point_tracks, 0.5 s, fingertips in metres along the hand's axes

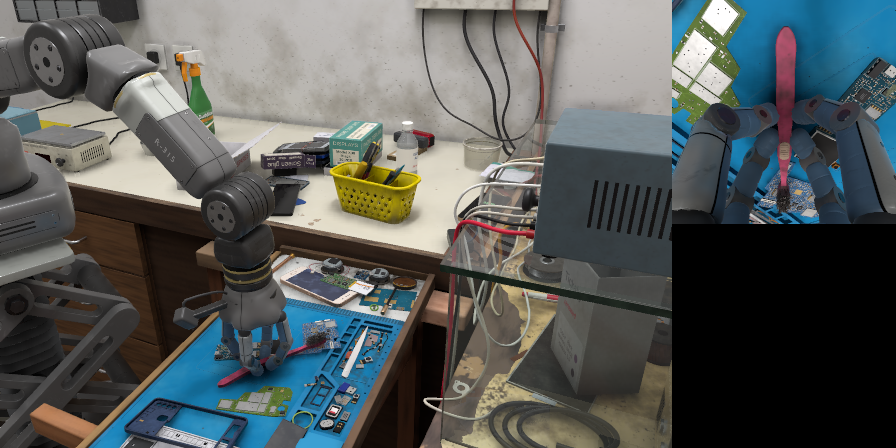R -101 183 785, 6 90 44, 21 -44 87, 14, tips 0 -13 123, 16 0 123, 0 14 123, -13 0 123. Camera 1168, -3 -90 -43
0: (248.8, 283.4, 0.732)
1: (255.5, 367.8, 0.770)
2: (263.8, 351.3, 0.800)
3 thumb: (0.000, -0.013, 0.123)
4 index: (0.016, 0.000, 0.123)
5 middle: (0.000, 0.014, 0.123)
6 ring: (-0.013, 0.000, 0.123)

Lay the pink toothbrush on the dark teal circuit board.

0: (248.3, 273.4, 0.726)
1: (256.1, 355.4, 0.770)
2: (262.2, 346.1, 0.787)
3 thumb: (0.000, -0.009, 0.121)
4 index: (0.010, 0.000, 0.120)
5 middle: (0.000, 0.008, 0.121)
6 ring: (-0.009, 0.000, 0.121)
